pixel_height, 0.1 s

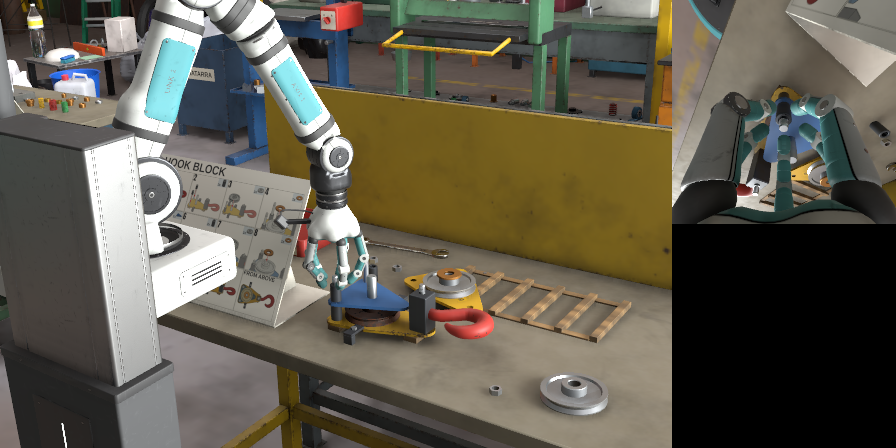R -31 725 1624, 0 100 0, 81 0 59, 40, tips 0 -28 146, 26 -9 147, 17 22 146, -16 22 147, -27 -9 146. Base. Camera 833, -1 35 94, 100 4 0

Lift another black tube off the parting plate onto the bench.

R335285089500500500501t500500501i500500500m500501501r500500500l500500500 B500500500
